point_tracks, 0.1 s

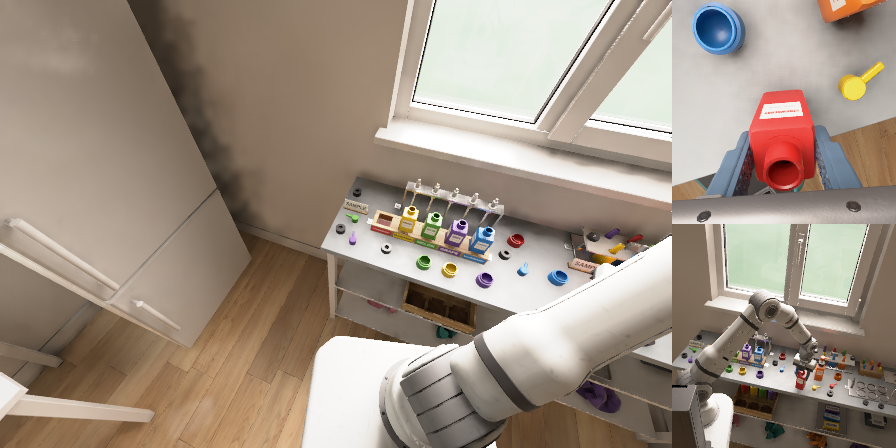R 664 203 689, 0 61 79, 80 47 -36, 46. Base. Camera 750, 0 -62 -79
0: (632.3, 280.9, 0.594)
1: (576.9, 294.2, 0.701)
2: (606.2, 308.9, 0.677)
base: (0.000, 0.000, 0.000)

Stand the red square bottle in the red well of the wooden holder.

0: (632.7, 280.1, 0.593)
1: (578.3, 294.1, 0.699)
2: (605.4, 307.6, 0.677)
